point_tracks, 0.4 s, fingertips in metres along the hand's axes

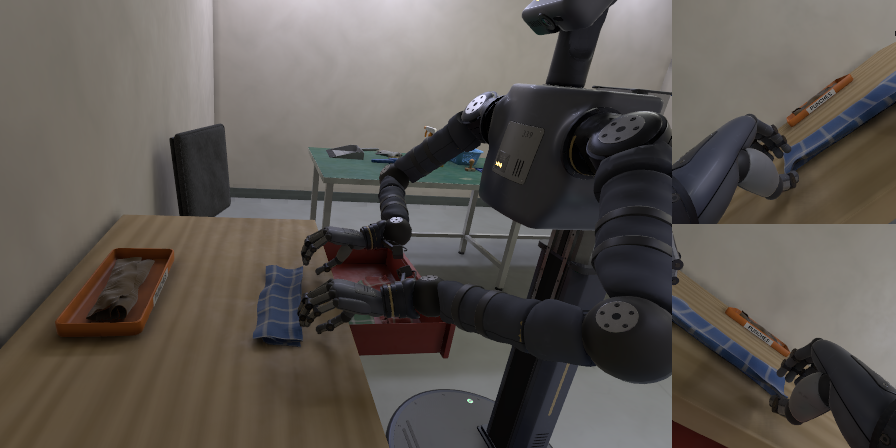R -54 98 970, -70 70 14, -69 -61 -39, 26, tips 15 26 124, 21 67 125, 4 67 125, -13 68 122, -28 70 109. L -42 182 758, -71 66 26, 70 66 25, 26, tips 15 -26 125, 21 -68 126, 4 -67 126, -12 -68 122, -28 -70 109. Base. Camera 1279, 9 -93 -36
0: (347.8, 228.9, 0.954)
1: (319.5, 269.1, 0.979)
2: (305.9, 258.2, 0.961)
3 thumb: (0.015, 0.026, 0.124)
4 index: (0.021, 0.067, 0.125)
5 middle: (0.004, 0.067, 0.125)
6 ring: (-0.013, 0.068, 0.122)
7 little: (-0.028, 0.070, 0.109)
10: (359.1, 280.0, 0.727)
11: (321.7, 326.9, 0.764)
12: (304.0, 312.0, 0.752)
13 thumb: (0.015, -0.026, 0.125)
14 index: (0.021, -0.068, 0.126)
15 middle: (0.004, -0.067, 0.126)
16 ring: (-0.012, -0.068, 0.122)
17 little: (-0.028, -0.070, 0.109)
base: (0.000, 0.000, 0.000)

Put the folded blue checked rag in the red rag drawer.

0: (356.6, 225.1, 0.957)
1: (328.1, 265.3, 0.983)
2: (314.7, 254.4, 0.964)
6 ring: (-0.012, 0.068, 0.122)
7 little: (-0.027, 0.070, 0.110)
10: (371.2, 277.1, 0.722)
11: (333.0, 324.4, 0.758)
12: (315.4, 309.5, 0.747)
13 thumb: (0.015, -0.026, 0.124)
14 index: (0.021, -0.067, 0.126)
16 ring: (-0.013, -0.068, 0.121)
17 little: (-0.028, -0.070, 0.110)
